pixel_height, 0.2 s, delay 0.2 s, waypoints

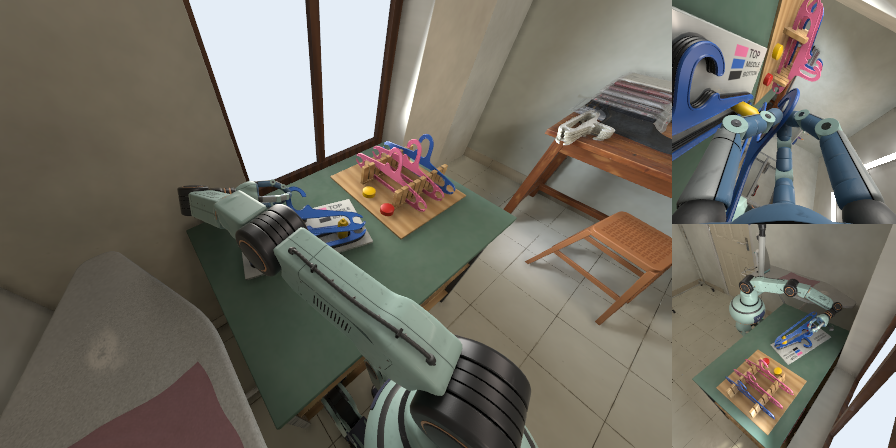R -154 517 572, 89 26 38, 28 -96 3, 1, tips 0 -11 146, 5 5 146, -6 4 145. Base. Camera 668, 0 75 66, 100 0 0

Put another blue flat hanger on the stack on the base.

R288205101512498514499t500514493i486490490m513491491 B500500500
